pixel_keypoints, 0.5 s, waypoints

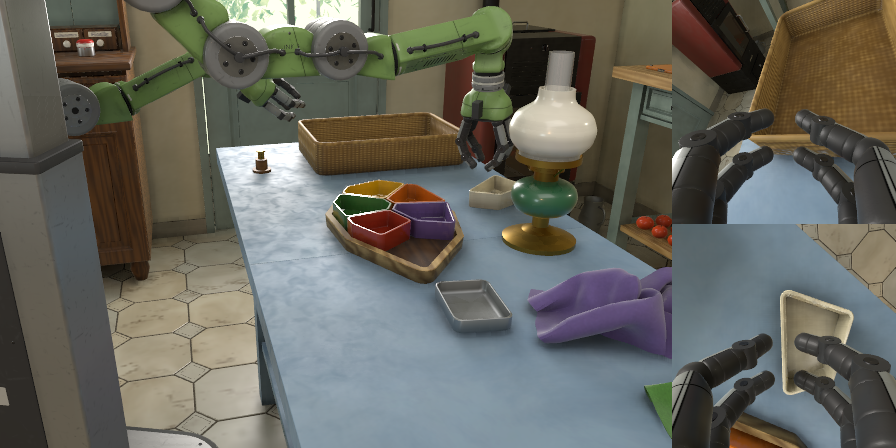R 301 -129 1265, 8 88 47, 80 23 -55, 18, tips 18 -17 146, 18 17 146, -18 16 146, -18 -17 147. L -103 -285 1497, 66 27 70, 36 71 -61, 17, tips 18 17 147, 18 -16 146, -18 -17 147, -18 17 147. Base. Camera 444, -1 -93 -38

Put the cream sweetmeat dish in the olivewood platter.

R646359519634438519653444516t500500500i500501500m500500500r500500500 L419290500460329499454313502t500500499i500500500m500500500r500500500 B500500500
